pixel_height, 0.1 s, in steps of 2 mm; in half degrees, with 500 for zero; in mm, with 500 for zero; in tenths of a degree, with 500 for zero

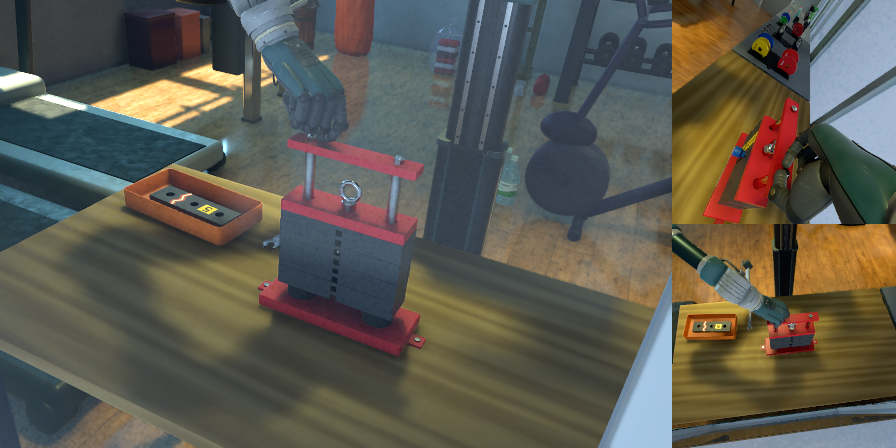R -8 319 791, 0 100 1, 80 0 -60, 0, tips 22 36 106, 18 58 108, 7 45 62, -10 43 56, -22 41 51. Base. Camera 1395, 4 49 87, 100 -7 0

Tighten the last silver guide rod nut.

R309141538499498500501t499506497i501492496m500500500r500500500l500500500 B500500500
